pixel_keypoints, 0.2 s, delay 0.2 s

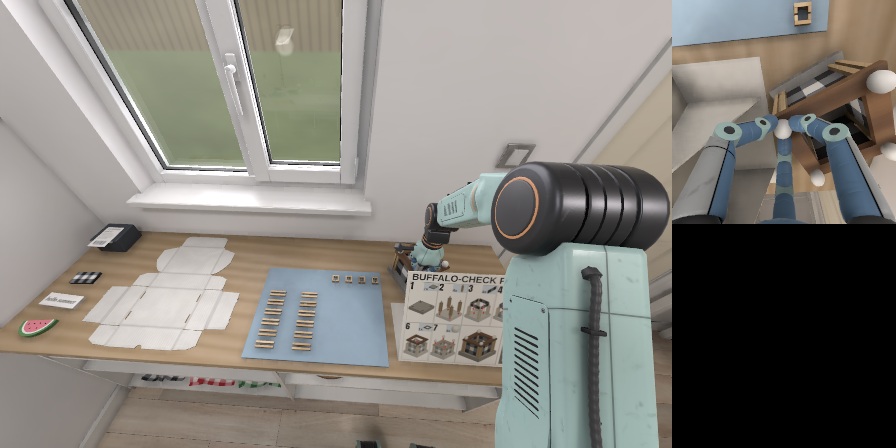R 283 163 763, 1 72 69, 62 -55 56, 16, tips 0 -16 147, 12 8 147, -15 9 147. Base. Camera 790, 0 -73 -69

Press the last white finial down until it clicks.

R591537503580573508583568497t500507497i493496497m508493496 B500500500
